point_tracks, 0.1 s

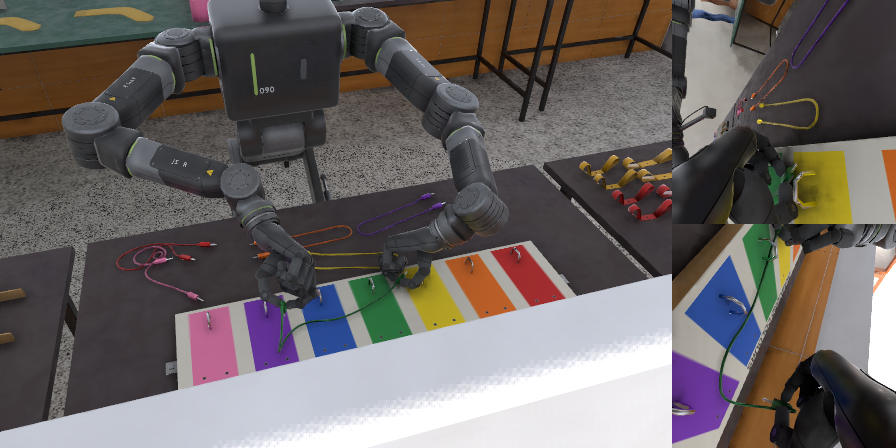R -84 138 829, -14 93 -33, 99 10 -14, 0, tips 17 34 107, 19 55 108, 7 44 66, -10 41 60, -21 41 54. L 113 116 982, -28 93 25, 80 37 -46, 1, tips 17 -34 106, 19 -57 108, 6 -44 67, -10 -42 59, -21 -40 54. Base. Camera 748, -1 -76 -65
0: (295.4, 238.2, 0.869)
1: (276.7, 308.1, 0.831)
2: (289.0, 309.7, 0.828)
3: (0.017, 0.034, 0.107)
4: (0.019, 0.055, 0.108)
5: (0.007, 0.044, 0.066)
6: (-0.010, 0.041, 0.060)
7: (-0.021, 0.041, 0.054)
10: (414.7, 225.7, 0.951)
11: (399.2, 286.6, 0.977)
12: (389.6, 281.8, 0.987)
13: (0.017, -0.034, 0.106)
14: (0.019, -0.057, 0.108)
15: (0.006, -0.044, 0.067)
16: (-0.010, -0.042, 0.059)
17: (-0.021, -0.040, 0.054)
base: (0.000, 0.000, 0.000)

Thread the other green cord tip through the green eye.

0: (295.5, 238.3, 0.868)
1: (276.7, 308.2, 0.831)
2: (289.1, 309.8, 0.828)
3: (0.018, 0.036, 0.105)
4: (0.019, 0.051, 0.106)
5: (0.006, 0.044, 0.067)
6: (-0.010, 0.041, 0.059)
10: (414.7, 226.3, 0.952)
11: (399.7, 287.4, 0.977)
12: (389.0, 282.0, 0.988)
13: (0.017, -0.032, 0.107)
14: (0.018, -0.059, 0.108)
15: (0.006, -0.044, 0.066)
